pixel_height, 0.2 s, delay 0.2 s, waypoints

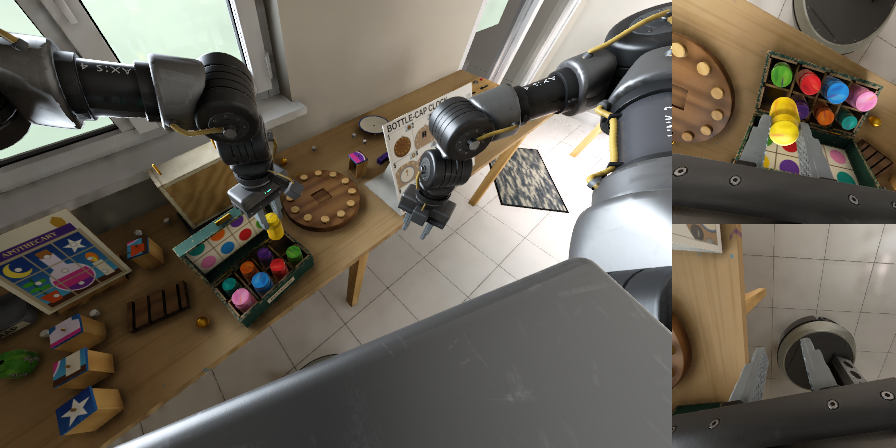R 205 520 354, 0 100 0, 81 0 -58, 39. L -149 445 334, -1 100 0, -63 -1 -78, 30. Base. Head -20 54. Camera 658, 0 81 58, 100 0 0

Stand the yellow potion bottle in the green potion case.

R414229139500500499500 L273219174501479500470 B500500499 E501500
